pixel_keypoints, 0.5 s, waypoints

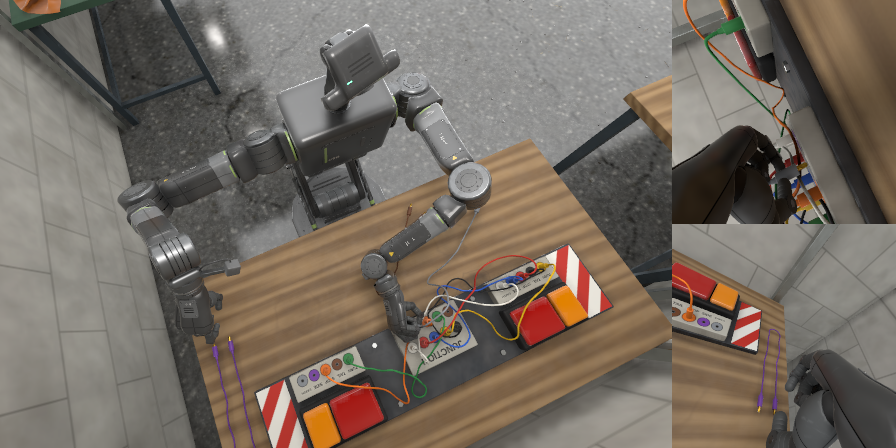R -276 218 718, 4 31 95, 1 95 -31, 15, tips 17 26 107, 17 68 108, 6 43 74, -10 40 66, -22 39 59. L 233 282 823, 89 42 17, 37 -89 26, 0, tips 18 -36 105, 18 -58 107, 7 -46 62, -10 -43 56, -22 -42 51. Base. Camera 1781, -4 -31 -95

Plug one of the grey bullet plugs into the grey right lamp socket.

R359635500384623502382650498t500499500i500500500m500500500r500500500l500500499 L547629508585651507584658510t505476484i507524478m500500500r500500500l500500500 B500500500
